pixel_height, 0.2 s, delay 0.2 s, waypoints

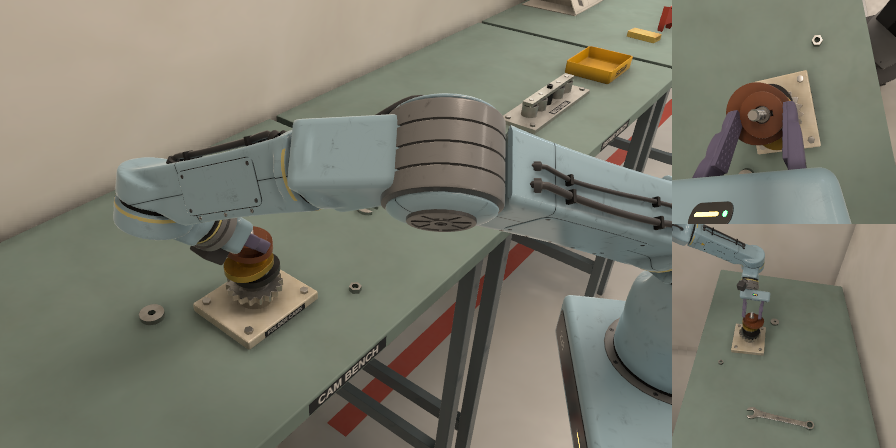R -105 510 677, 47 71 52, 74 1 -67, 45. Camera 639, 0 58 82, 100 0 0

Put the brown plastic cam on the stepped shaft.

R257242129500500500510
